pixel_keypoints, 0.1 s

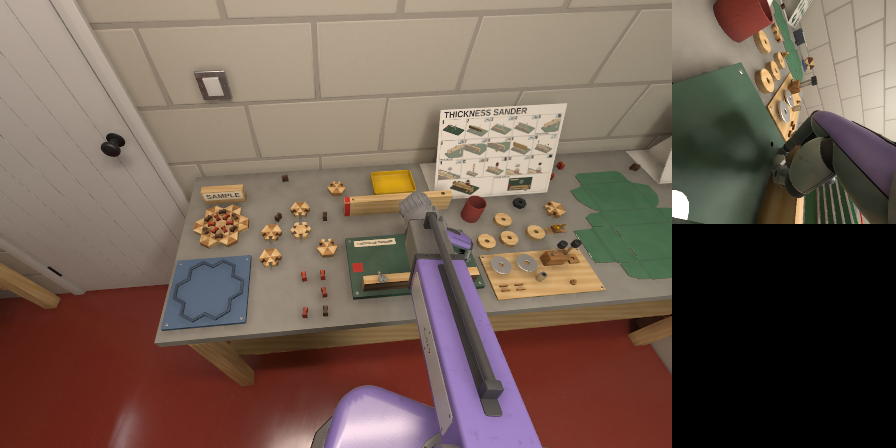R 344 114 894, 15 90 40, 99 -14 -4, 0, tips 14 35 121, 16 62 122, 7 33 78, -9 29 72, -16 30 62. Base. Camera 829, 0 -60 -80

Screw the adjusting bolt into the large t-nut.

R605507504613559504620557498t503512497i502488497m500499496r500499496l500500498 B500500500
